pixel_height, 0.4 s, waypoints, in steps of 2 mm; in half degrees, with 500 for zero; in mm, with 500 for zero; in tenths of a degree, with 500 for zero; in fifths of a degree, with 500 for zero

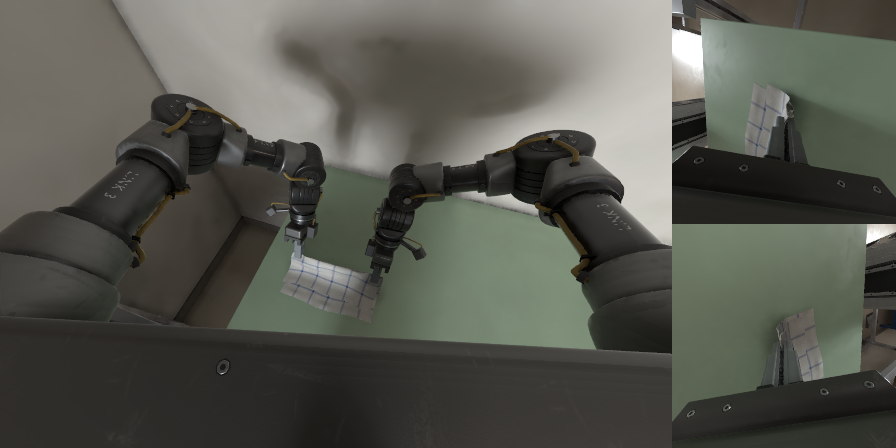R 110 646 224, -15 89 -44, -28 -46 -84, 3. L -111 646 300, -14 89 -44, 29 46 84, 3. Base. Head 3 58. Camera 1514, 0 85 53, 100 0 0

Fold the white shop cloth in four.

R375271421495500501498 L303248421497500501502 B500500500 E499500
